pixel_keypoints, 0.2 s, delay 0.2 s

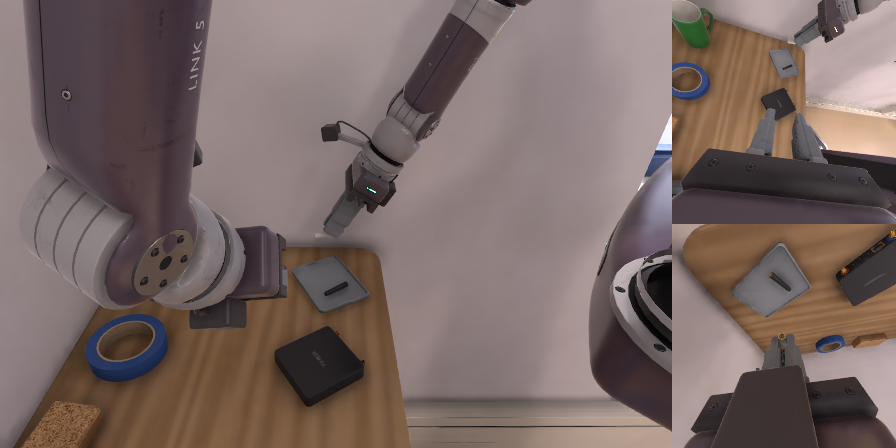R -3 2 762, -52 72 46, -1 53 -85, 9. L -73 58 445, 18 25 95, 98 -10 -16, 26. Camera 553, 3 -84 -54

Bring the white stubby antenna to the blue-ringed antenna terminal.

R531388434499477448498487457 L387595604466617566421621576
